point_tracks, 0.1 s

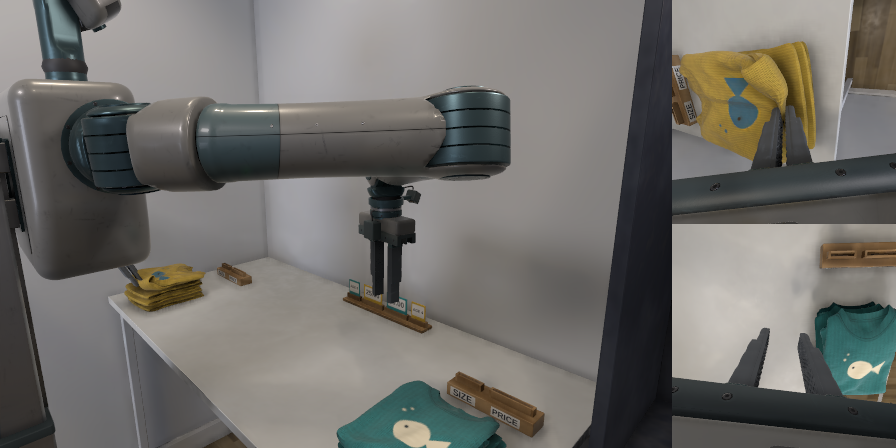R 104 144 903, 2 98 22, 53 17 -83, 40. L -664 191 1443, 32 79 52, -59 60 -54, 6. Base. Camera 582, -2 -97 -22
0: (384.8, 236.2, 0.877)
1: (375.8, 287.4, 0.928)
2: (393.6, 296.2, 0.878)
10: (115.2, 253.1, 1.380)
11: (133.0, 282.8, 1.436)
12: (139.5, 277.6, 1.450)
base: (0.000, 0.000, 0.000)

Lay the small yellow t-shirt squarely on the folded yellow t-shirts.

0: (384.7, 236.1, 0.877)
1: (375.8, 287.4, 0.928)
2: (393.5, 296.2, 0.878)
10: (112.5, 253.3, 1.374)
11: (129.1, 284.2, 1.427)
12: (138.4, 276.7, 1.447)
